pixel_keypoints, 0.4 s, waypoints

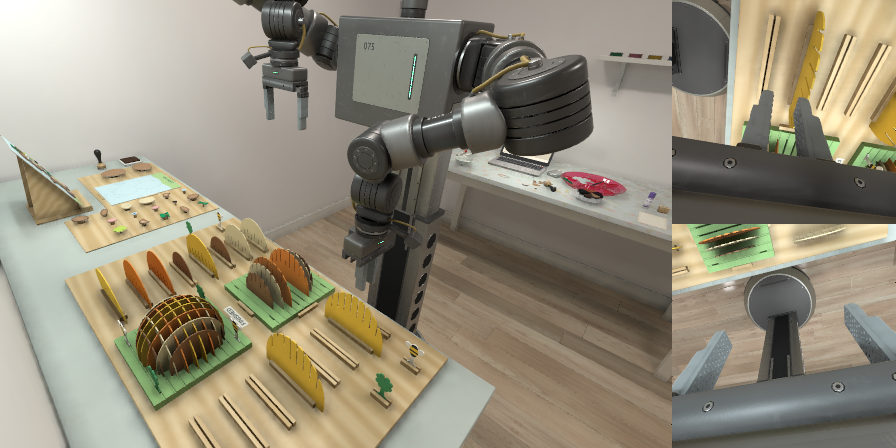R -124 -256 844, -5 86 50, -73 -38 58, 110. L 62 118 721, -5 87 50, -69 33 -65, 22. Base. Camera 613, 5 -86 -50

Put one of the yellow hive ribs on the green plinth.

R448263500 L524523480 B500500500
